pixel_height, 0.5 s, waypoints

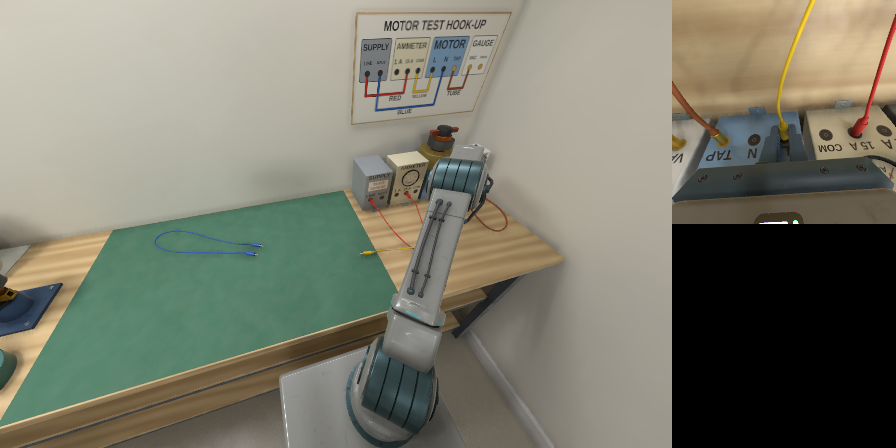R 401 544 767, -14 87 47, -96 0 -29, 12. Base. Camera 608, 0 69 72, 100 0 0

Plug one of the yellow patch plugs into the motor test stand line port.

R430188064502500500488 B500500500
